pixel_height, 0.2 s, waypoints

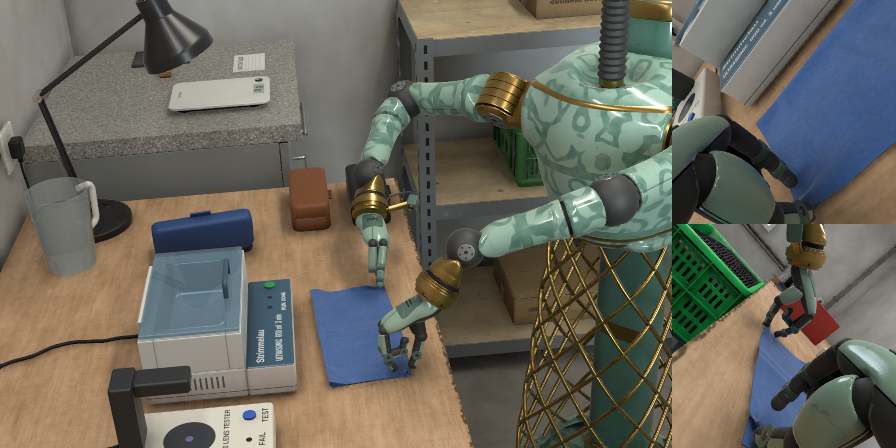R 20 845 1395, -1 91 -40, -3 -40 -91, 8, tips 13 25 104, 13 54 105, 6 37 57. L 45 849 1166, 2 100 -9, 98 0 18, 7, tips 13 -26 104, 13 -53 105, 6 -37 59. Camera 867, -3 47 88, 100 6 0

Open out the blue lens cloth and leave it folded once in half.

R378278023500500500513t500491500i499508500m499500505 L402361019500500500514t500510500i499491500m500500503
